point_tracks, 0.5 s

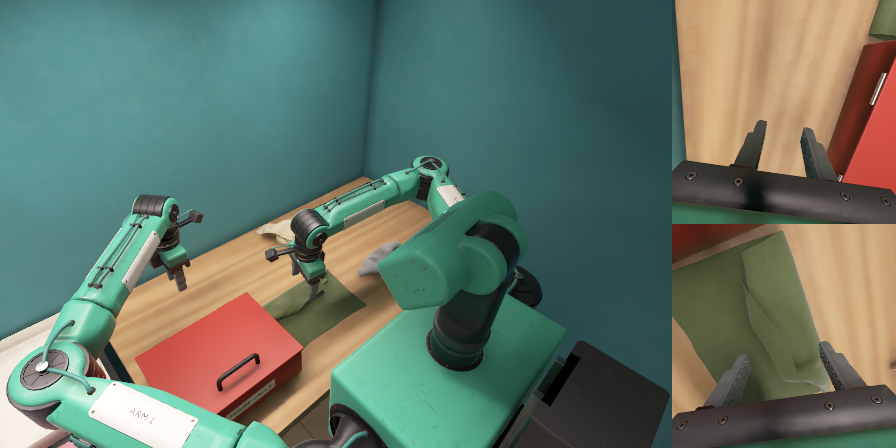R -86 158 1049, -13 71 70, -53 -64 56, 79. L -390 138 964, -3 79 61, 70 46 -55, 40. Base. Camera 841, 3 -79 -61
0: (306.2, 252.6, 0.965)
1: (311.8, 295.8, 1.021)
2: (294.1, 268.9, 1.076)
10: (164.5, 242.1, 0.891)
11: (181.8, 285.9, 0.948)
12: (170.4, 272.8, 0.981)
base: (0.000, 0.000, 0.000)

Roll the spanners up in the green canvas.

0: (301.1, 250.4, 0.973)
1: (302.2, 294.0, 1.023)
2: (298.1, 269.5, 1.083)
10: (164.6, 242.1, 0.891)
11: (181.8, 285.9, 0.948)
12: (170.4, 272.8, 0.981)
